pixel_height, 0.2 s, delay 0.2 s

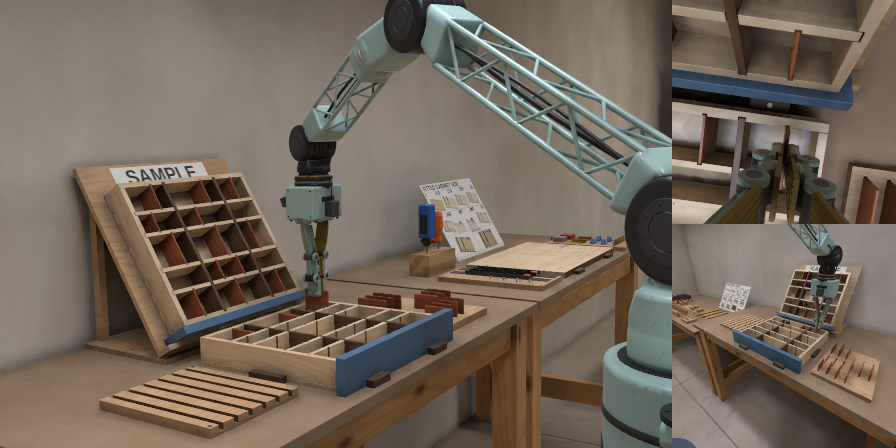R -55 372 1846, 0 100 0, 55 0 83, 3. Camera 477, 0 12 99, 100 2 0

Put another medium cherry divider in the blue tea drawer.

R316292088500500500497
